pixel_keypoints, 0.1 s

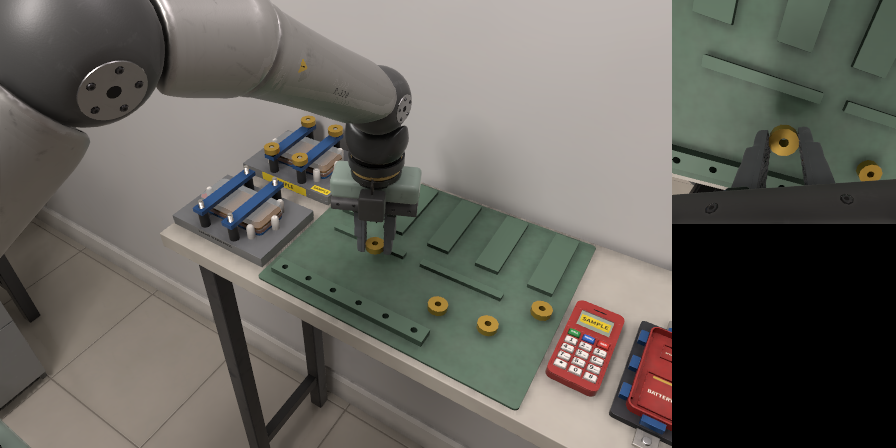R 55 26 783, 4 75 66, 98 10 -17, 25. Base. Camera 1439, -4 -75 -66

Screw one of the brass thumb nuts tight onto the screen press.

R513380509508487502522488511 B500500500
